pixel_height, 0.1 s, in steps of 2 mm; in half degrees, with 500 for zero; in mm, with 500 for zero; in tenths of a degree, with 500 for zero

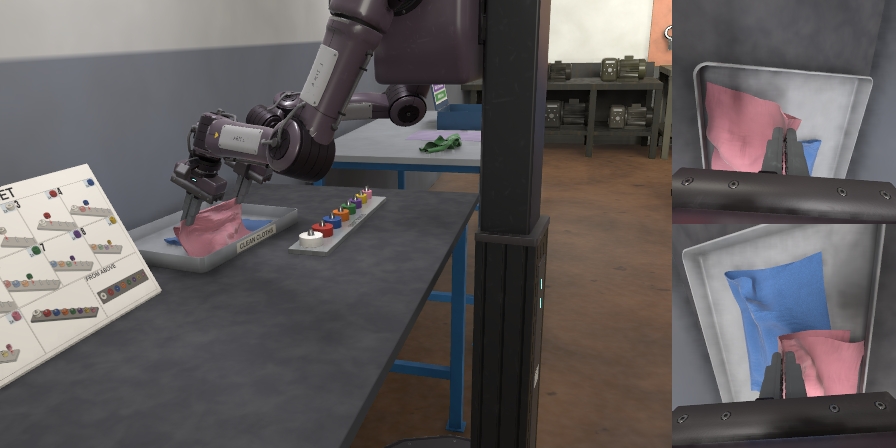R -254 383 1589, -38 91 18, 83 42 -38, 3. L -340 382 1405, -37 91 17, -83 -41 38, 3. Base. Camera 1280, -1 28 96, 100 3 0

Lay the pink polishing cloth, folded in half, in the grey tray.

R228203440498500497497 L177224440498500497498 B500500500
